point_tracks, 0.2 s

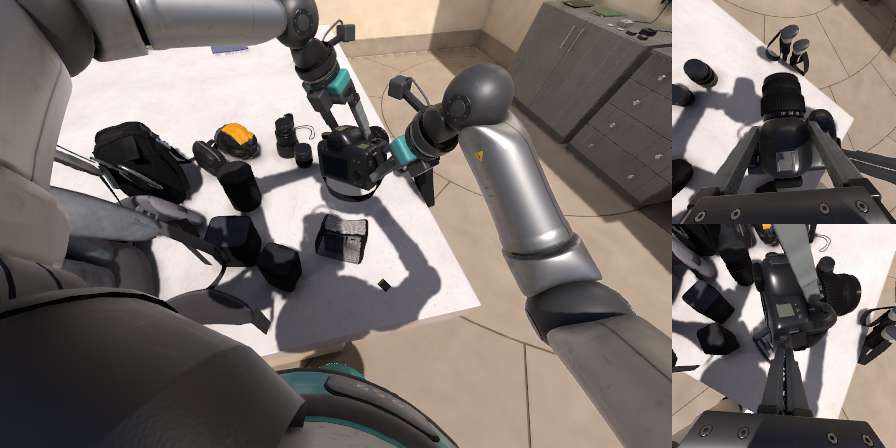R 83 -98 484, -32 18 93, 83 -42 37, 1. L 33 -196 523, 40 39 83, 78 34 -53, 72. Camera 652, 0 -57 -82
0: (414.3, 145.4, 0.372)
1: (372.7, 176.0, 0.480)
2: (380.8, 172.4, 0.488)
10: (326.4, 84.3, 0.424)
11: (368.4, 135.1, 0.499)
12: (334.1, 129.3, 0.548)

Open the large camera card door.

0: (411.0, 148.4, 0.368)
1: (372.5, 176.9, 0.479)
2: (380.8, 173.9, 0.485)
10: (325.5, 82.4, 0.421)
11: (366.0, 133.3, 0.498)
12: (335.3, 128.3, 0.542)
